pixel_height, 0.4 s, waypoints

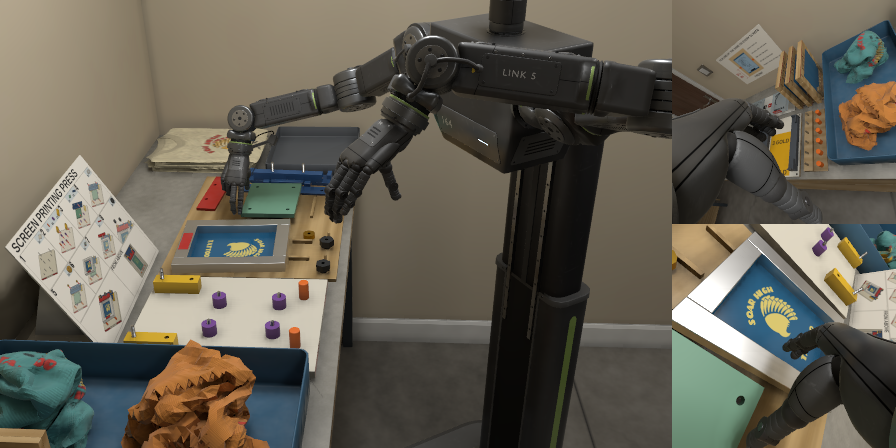R -257 876 1731, -4 98 21, -18 20 -96, 81, tips 12 -10 103, 20 89 104, 6 89 105, -8 34 55, -18 33 50. L 29 470 911, 0 100 0, 89 0 45, 81, tips 13 10 103, 18 -89 104, 3 -90 105, -11 -90 102, -24 -88 86. Base. Camera 962, -1 48 88, 100 2 0

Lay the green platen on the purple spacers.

R250192082504489491500t500500500i500500500m500500500r500500500l500500499 L363201492500500500500 B500500500
